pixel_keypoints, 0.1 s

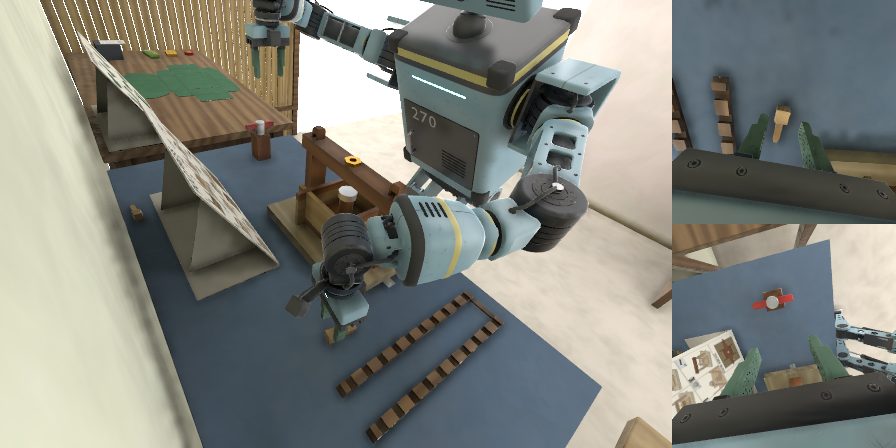R -198 -448 905, -11 75 65, 80 -32 51, 64. L -6 186 574, -10 75 66, -47 -62 63, 40. Base. Camera 567, 11 -75 -65

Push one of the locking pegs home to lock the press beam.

R431202500 L502593513488631511501671511 B500500500
